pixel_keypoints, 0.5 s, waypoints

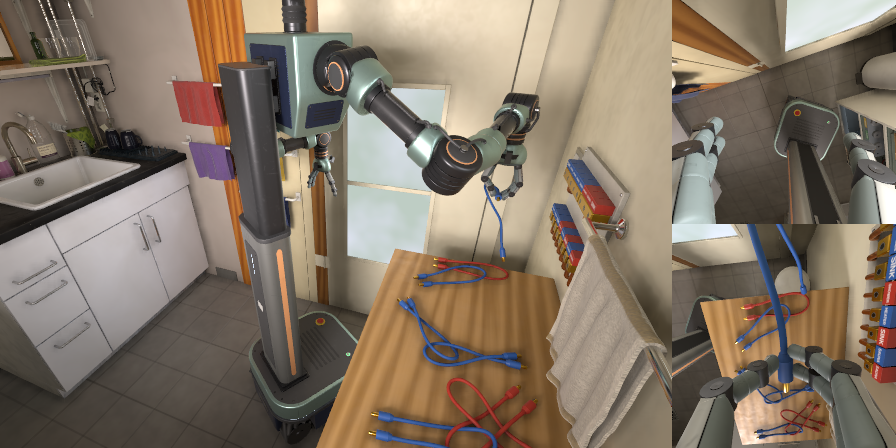R 466 -90 968, 2 86 51, 92 18 -35, 9, tips 0 -13 144, 12 12 147, -12 15 146. L -60 -159 1516, 2 86 51, 75 33 -58, 126, tips 0 75 145, 12 -74 147, -12 -74 147. Base. Camera 1523, -2 -86 -51

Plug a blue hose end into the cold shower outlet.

R669391500656451499664452502t500531481i500473485m500475488 L485408501498452500474440500
